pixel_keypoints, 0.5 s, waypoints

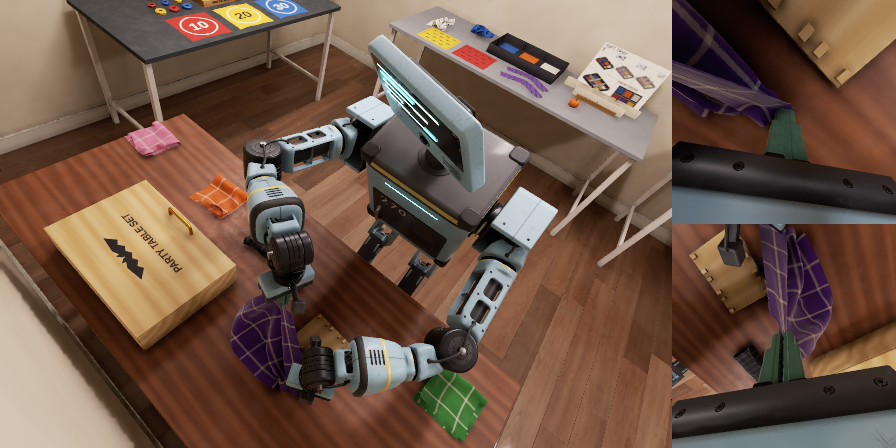R -125 179 851, -19 62 76, -84 30 -45, 2. L -77 433 928, -19 61 77, 95 31 -1, 0. Base. Camera 1005, 19 -62 -76

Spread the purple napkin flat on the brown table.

R451573499452608501440615498 L477728496481754496459744494 B500500500
